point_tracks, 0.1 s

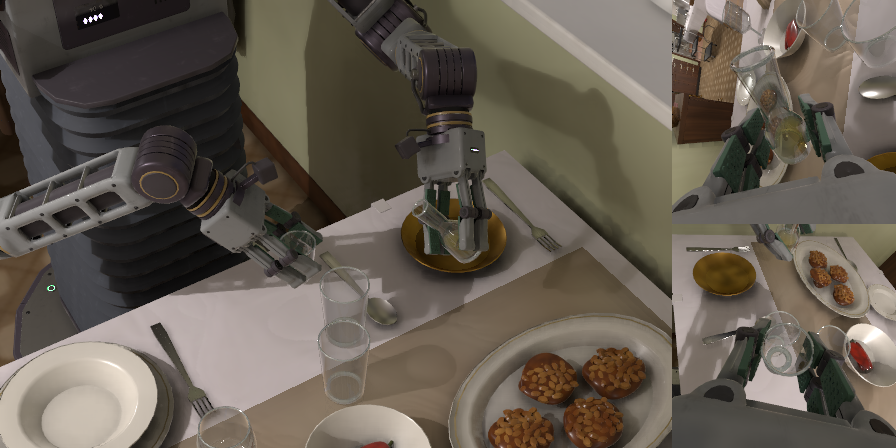R -48 43 1509, 72 51 47, -2 70 -72, 44. L 163 22 1526, 4 99 -11, -71 11 70, 47. Camera 1245, -1 -72 -70
0: (231.1, 209.1, 1.452)
1: (300.2, 238.2, 1.531)
2: (297.9, 272.3, 1.486)
10: (450.1, 152.0, 1.539)
11: (436.1, 241.2, 1.549)
12: (474.4, 236.4, 1.502)

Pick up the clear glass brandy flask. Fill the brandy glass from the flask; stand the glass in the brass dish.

0: (250.4, 196.7, 1.458)
1: (317.7, 226.4, 1.537)
2: (318.0, 254.8, 1.498)
10: (447.8, 144.8, 1.532)
11: (435.6, 233.7, 1.545)
12: (463.4, 231.0, 1.499)
